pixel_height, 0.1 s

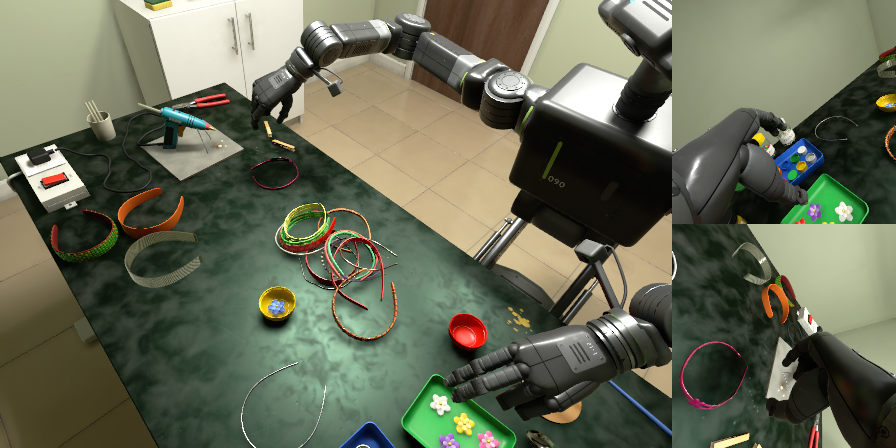R -139 523 818, -26 94 23, -80 -7 -60, 32, tips 15 14 124, 15 79 125, 7 43 75, -10 40 66, -22 39 60. L 210 480 187, -47 88 0, 83 44 35, 88, tips 15 5 124, 24 -98 126, 6 -98 126, -10 -40 66, -21 -39 59. Camera 662, 4 73 68, 100 -5 0

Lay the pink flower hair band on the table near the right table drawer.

R264119146498500503501t500499500i500500500m500500499r500500499l500500500 L482379182t500500500m500500500r500499500l500500500
